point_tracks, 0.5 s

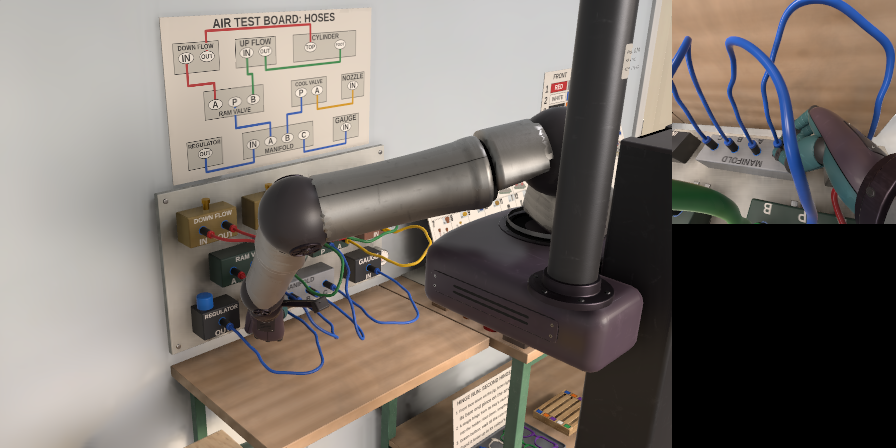R -117 173 1413, 3 -26 97, -10 96 26, 0, tips 19 37 123, 16 59 126, 6 45 63, -10 42 57, -22 41 51. Base. Camera 1604, 0 -94 -35
0: (271.0, 331.4, 1.297)
1: (278.2, 302.8, 1.410)
2: (277.4, 311.9, 1.415)
3: (0.019, 0.037, 0.123)
4: (0.016, 0.059, 0.126)
5: (0.006, 0.045, 0.063)
6: (-0.010, 0.042, 0.057)
7: (-0.022, 0.041, 0.051)
base: (0.000, 0.000, 0.000)

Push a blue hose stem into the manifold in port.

0: (267.6, 327.4, 1.306)
1: (274.6, 299.4, 1.419)
2: (273.8, 308.3, 1.425)
3: (0.022, 0.078, 0.099)
4: (0.026, 0.014, 0.096)
5: (0.006, 0.045, 0.062)
6: (-0.011, 0.043, 0.056)
7: (-0.021, 0.041, 0.052)
